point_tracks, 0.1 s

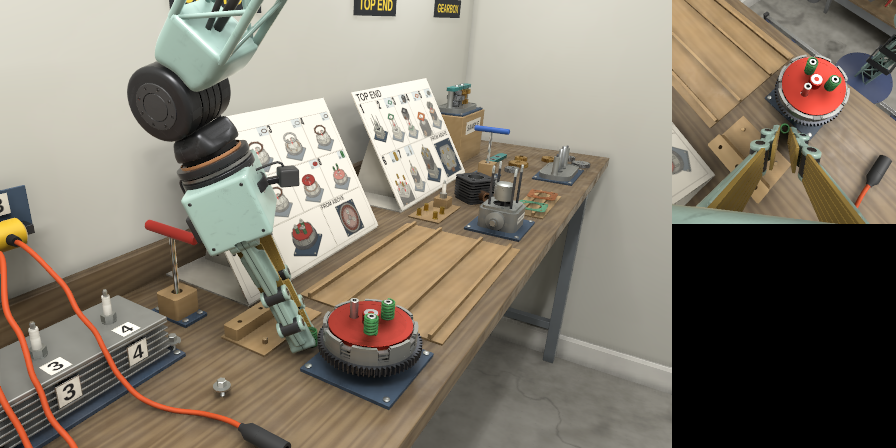R -52 143 727, 36 85 37, 6 38 -92, 17. Camera 1250, 2 -93 -36
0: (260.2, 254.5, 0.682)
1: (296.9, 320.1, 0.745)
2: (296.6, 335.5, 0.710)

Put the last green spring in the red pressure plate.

0: (260.6, 254.8, 0.680)
1: (296.4, 319.9, 0.744)
2: (296.6, 334.9, 0.712)
